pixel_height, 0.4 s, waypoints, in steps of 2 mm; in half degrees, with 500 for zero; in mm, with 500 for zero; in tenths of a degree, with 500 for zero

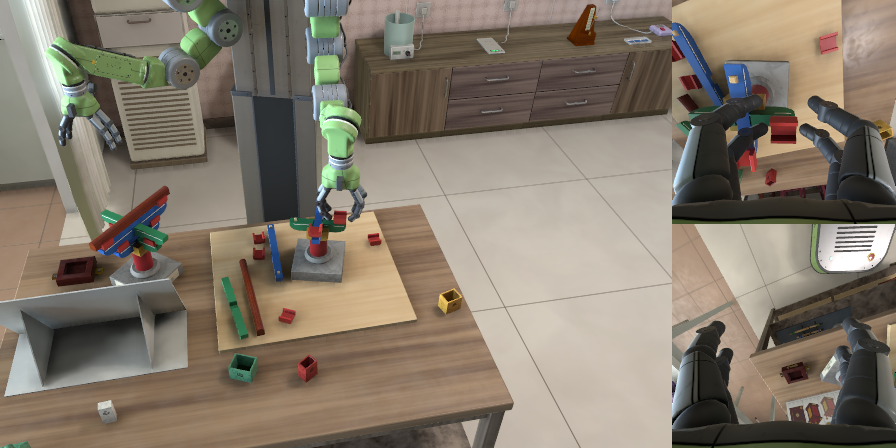R -685 921 1471, 0 100 0, 99 0 -15, 126, tips 18 -74 147, 18 74 147, -18 74 147, -18 -74 147. L 13 974 1218, 0 100 0, 100 0 -9, 50, tips 19 34 147, 18 -33 146, -18 -27 145, -18 27 146. Base. Camera 1937, 0 64 77, 100 0 0

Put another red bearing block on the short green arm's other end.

R090139508500500500500i500500500m500500500 L347203493500506500509t500504500i500495500m500490500r500510501 B500500500
